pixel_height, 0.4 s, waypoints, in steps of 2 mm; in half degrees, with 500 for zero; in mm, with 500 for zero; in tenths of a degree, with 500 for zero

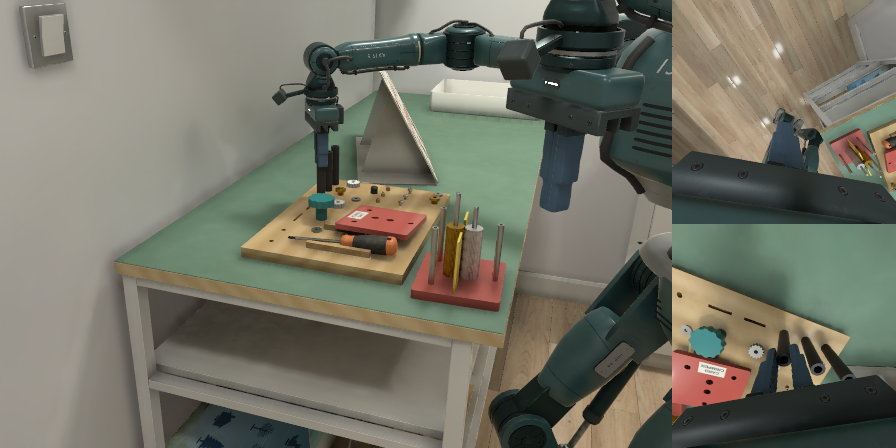R -26 405 1320, 1 100 0, -25 0 97, 17. L 207 207 565, 0 100 0, -45 0 89, 0. Base. Camera 1310, 1 39 92, 100 -1 0

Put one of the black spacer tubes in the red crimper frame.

R333135482500500500492 L555196552500500500501 B500500500
